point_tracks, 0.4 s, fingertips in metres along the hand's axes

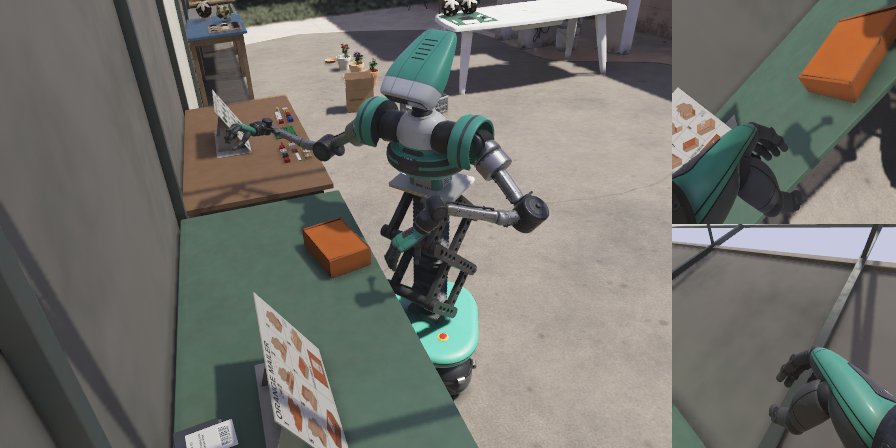R -446 -341 2214, -52 80 -31, -38 -53 -75, 31, tips 15 23 124, 24 70 125, 6 70 125, -10 40 66, -22 40 59. L 220 122 1652, 12 85 51, 99 -12 -4, 58, tips 15 -10 124, 21 -83 125, 4 -84 125, -12 -84 121, -27 -86 110. Base. Camera 1122, -8 -85 -53
0: (246.8, 122.7, 2.250)
1: (234.0, 147.2, 2.233)
2: (227.6, 139.5, 2.194)
3 thumb: (0.015, 0.023, 0.124)
4 index: (0.024, 0.070, 0.125)
5 middle: (0.006, 0.070, 0.125)
6 ring: (-0.010, 0.040, 0.066)
7 little: (-0.022, 0.040, 0.059)
10: (401.6, 229.4, 1.591)
11: (415.9, 259.7, 1.650)
12: (391.6, 262.5, 1.653)
13 thumb: (0.015, -0.010, 0.124)
14 index: (0.021, -0.083, 0.125)
15 middle: (0.004, -0.084, 0.125)
16 ring: (-0.012, -0.084, 0.121)
17 little: (-0.027, -0.086, 0.110)
base: (0.000, 0.000, 0.000)

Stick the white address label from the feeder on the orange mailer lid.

0: (247.0, 122.4, 2.250)
1: (234.2, 147.0, 2.233)
2: (227.9, 139.1, 2.194)
6 ring: (-0.010, 0.041, 0.066)
7 little: (-0.021, 0.039, 0.060)
10: (402.0, 229.1, 1.591)
11: (416.3, 259.4, 1.651)
12: (391.8, 262.2, 1.654)
13 thumb: (0.014, -0.010, 0.124)
15 middle: (0.004, -0.085, 0.125)
16 ring: (-0.013, -0.084, 0.122)
base: (0.029, 0.048, 0.184)
